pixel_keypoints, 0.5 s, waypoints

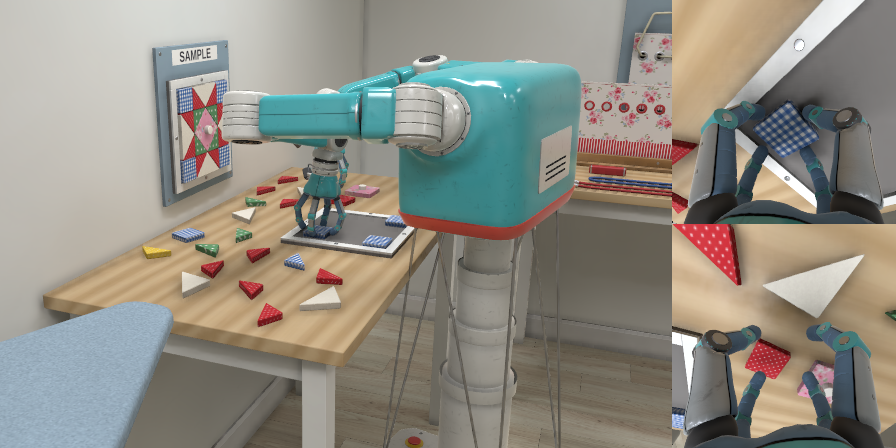R -17 -115 1931, 0 96 30, 75 -19 63, 68, tips 0 -41 123, 40 0 123, 0 41 123, -40 0 123. L -41 7 1632, -12 96 27, 31 -22 93, 58, tips 0 36 123, 36 0 123, 0 -36 123, -36 0 123. Base. Camera 535, 1 -95 -31

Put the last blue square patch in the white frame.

R471371516460440511481431521t500500501i501500500m500500501r500500500 L478428494479500495464510491t500502500i502500500m500499500r499500500 B500500500
